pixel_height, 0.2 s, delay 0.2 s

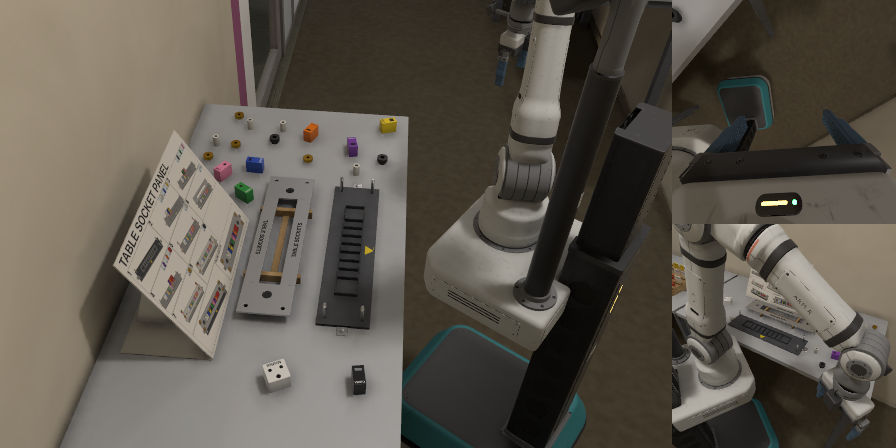R 469 903 1566, 0 100 0, 62 0 79, 110. Base. Camera 1145, 1 68 73, 100 -1 0

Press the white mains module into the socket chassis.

R509071241 B501500575
